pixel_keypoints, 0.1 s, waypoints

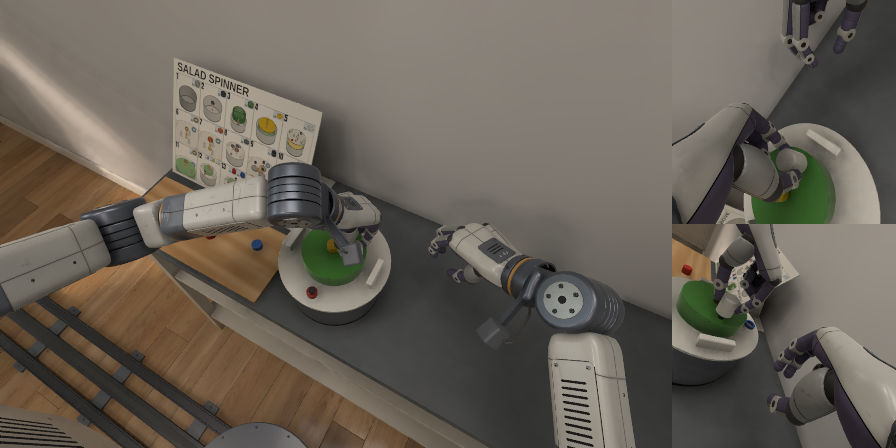R 190 65 619, -15 27 95, -48 -86 17, 27, tips 15 26 124, 24 68 126, 6 68 125, -9 40 66, -21 39 60. L 36 41 649, -2 59 81, -81 46 -36, 12, tips 16 -26 124, 16 -61 126, 7 -45 64, -10 -42 57, -22 -42 52. Base. Camera 753, -2 -55 -83

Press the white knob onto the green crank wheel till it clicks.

R646532501615570501601539500t500499500i501499501m500501500r500500499l500500499 L523481528514544527523536520t505461483i507536480m500500499r500500500l500500499 B500499500
